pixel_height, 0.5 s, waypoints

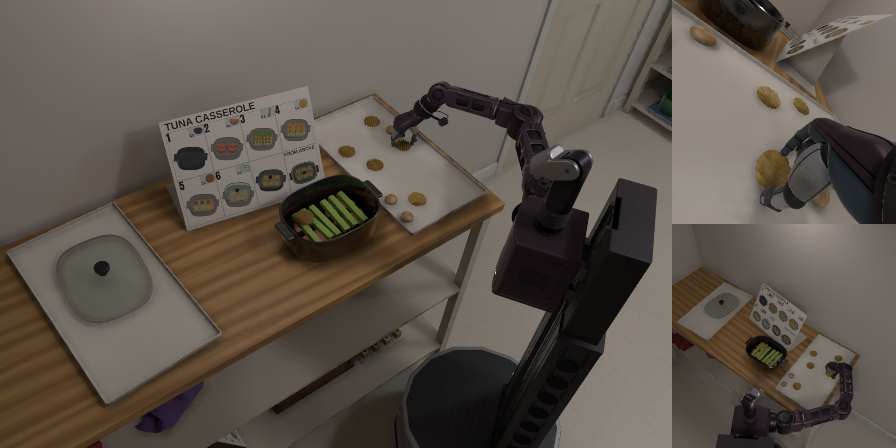R 295 1382 1594, -1 100 0, -98 -1 -22, 32, tips 12 6 104, 12 63 105, 5 37 55, -8 33 50, -18 33 45. Base. Camera 1398, 5 74 67, 100 -6 0

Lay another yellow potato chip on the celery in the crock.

R401141023500500500486t500507500i500495500m500500500r500501499l500502500 B500500500
